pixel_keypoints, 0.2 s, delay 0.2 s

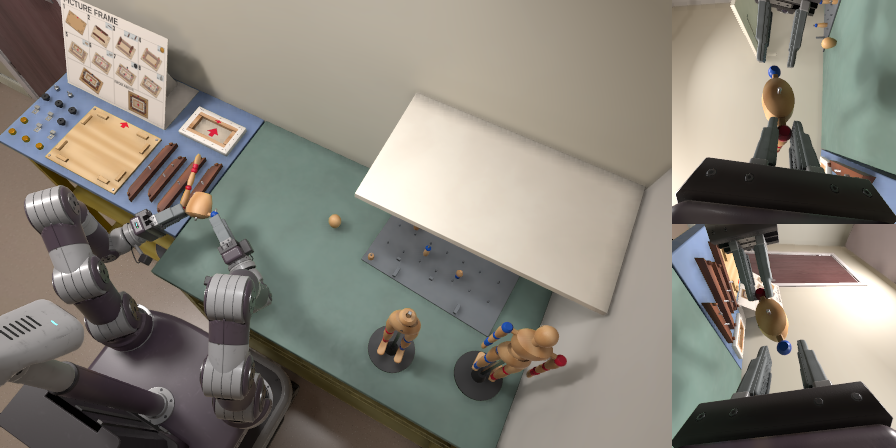R -309 -3 1252, -49 -84 23, -6 -23 -97, 38. L -422 -34 1295, 89 -45 5, 6 23 97, 20. Base. Camera 1284, 0 -44 -90

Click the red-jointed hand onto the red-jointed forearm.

R399543504383489504376482504 L305509500347481493343478507 B500500500
